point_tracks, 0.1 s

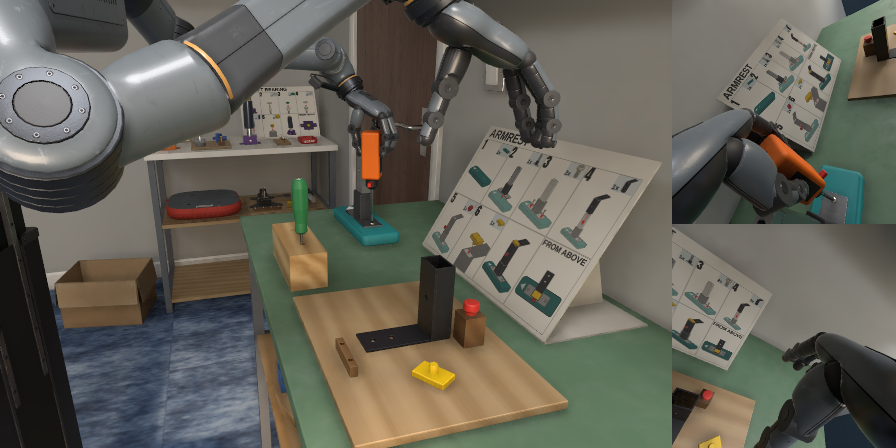R 159 -99 533, 1 95 32, 100 -2 4, 96, tips 17 -13 122, 29 106 124, 6 107 125, -18 107 121. L 83 -169 1103, 4 96 29, -88 -11 46, 35, tips 25 -21 123, 26 -74 124, 6 -70 124, -14 -43 56. Camera 400, -1 -95 -32
0: (490.1, 14.0, 0.495)
1: (427.4, 133.2, 0.531)
2: (531.7, 131.8, 0.536)
3: (0.017, -0.013, 0.122)
4: (0.029, 0.106, 0.124)
5: (0.006, 0.107, 0.125)
6: (-0.018, 0.107, 0.121)
10: (370.6, 94.3, 1.068)
11: (360.6, 148.4, 1.116)
12: (382.6, 149.3, 1.090)
13: (0.025, -0.021, 0.123)
14: (0.026, -0.074, 0.124)
15: (0.006, -0.070, 0.124)
16: (-0.014, -0.043, 0.056)

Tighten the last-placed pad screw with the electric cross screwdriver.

0: (492.0, 15.3, 0.497)
1: (429.2, 133.9, 0.533)
2: (533.1, 132.7, 0.537)
10: (370.0, 100.9, 1.071)
11: (362.0, 154.7, 1.114)
12: (378.3, 155.5, 1.099)
13: (0.022, -0.058, 0.110)
14: (0.025, -0.054, 0.119)
15: (0.006, -0.054, 0.118)
16: (-0.013, -0.042, 0.057)
